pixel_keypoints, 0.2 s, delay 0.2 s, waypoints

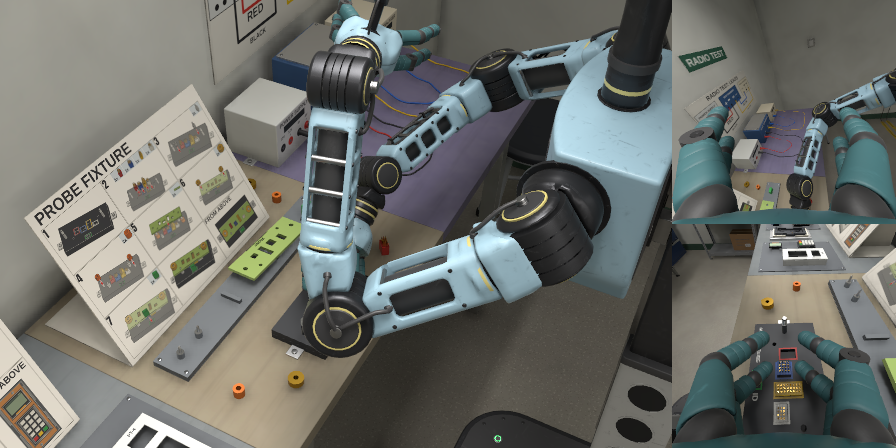R -22 112 1390, -42 89 -17, -86 -34 37, 29, tips 19 -23 131, 19 22 131, -19 20 130, -19 -21 129. L 67 -275 1143, 28 -50 82, 92 39 -8, 112, tips 19 66 131, 19 -66 131, -19 -66 131, -19 66 131. Base. Camera 1080, 0 -74 -67

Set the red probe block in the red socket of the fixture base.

R556462512521552522504532526t500500501i500500500m500500500r500501502 L525246500591230500504178500 B500499500
